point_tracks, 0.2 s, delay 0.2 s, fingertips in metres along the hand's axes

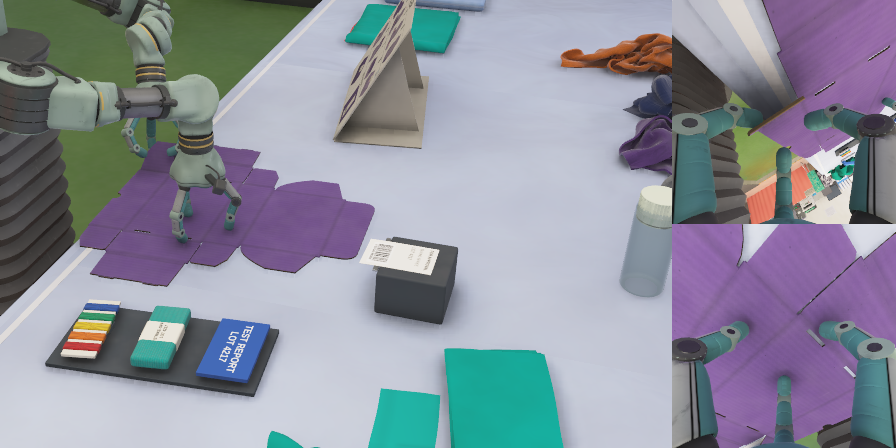R -244 -2 1632, -4 86 51, -100 -2 -5, 85, tips 0 -51 147, 44 25 147, -43 25 147. L -361 -134 1825, 7 100 -2, 98 -7 -21, 47, tips 0 31 132, 29 -16 134, -26 -15 133. Base. Camera 1656, 3 -86 -51
0: (196.2, 161.9, 1.571)
1: (228.3, 222.1, 1.635)
2: (169.4, 221.2, 1.630)
3 thumb: (0.000, -0.051, 0.147)
4 index: (0.044, 0.025, 0.147)
5 middle: (-0.043, 0.025, 0.147)
10: (151.3, 97.0, 1.827)
11: (171.1, 155.0, 1.818)
12: (139.7, 157.9, 1.832)
13 thumb: (0.000, 0.031, 0.132)
14 index: (0.029, -0.016, 0.134)
15 middle: (-0.026, -0.015, 0.133)
base: (0.000, 0.000, 0.000)

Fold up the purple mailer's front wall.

0: (195.5, 172.2, 1.581)
1: (228.0, 231.4, 1.644)
2: (169.6, 230.9, 1.640)
3 thumb: (0.000, -0.052, 0.147)
4 index: (0.041, 0.023, 0.148)
5 middle: (-0.048, 0.020, 0.149)
10: (145.7, 103.5, 1.804)
11: (175.7, 158.9, 1.836)
12: (142.8, 165.6, 1.828)
14 index: (0.028, -0.016, 0.133)
15 middle: (-0.027, -0.016, 0.133)
